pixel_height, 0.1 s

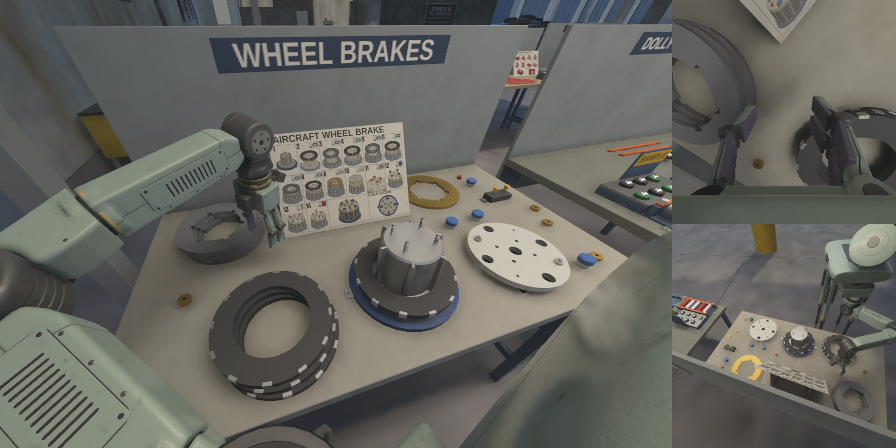R -181 402 449, -9 99 6, 86 11 -50, 68. Base. Head -34 40. Camera 507, 0 64 77, 100 0 0

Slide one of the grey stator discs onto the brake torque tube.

R249224096500489501500 B500500500 E500500
